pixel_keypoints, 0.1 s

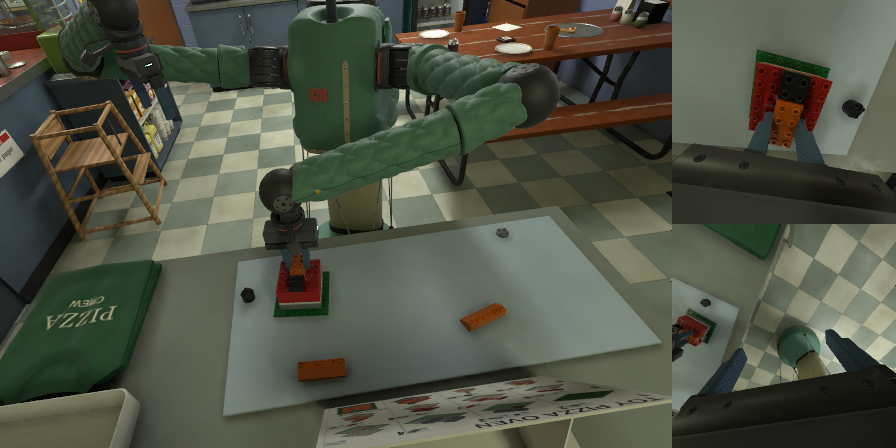R -423 -274 853, 8 74 66, -73 -41 55, 110. L -88 92 834, 8 75 66, -100 6 5, 30. Base. Camera 715, -8 -74 -66

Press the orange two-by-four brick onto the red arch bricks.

R299246500335336500309317500 L453503504457560503466559505 B500500500
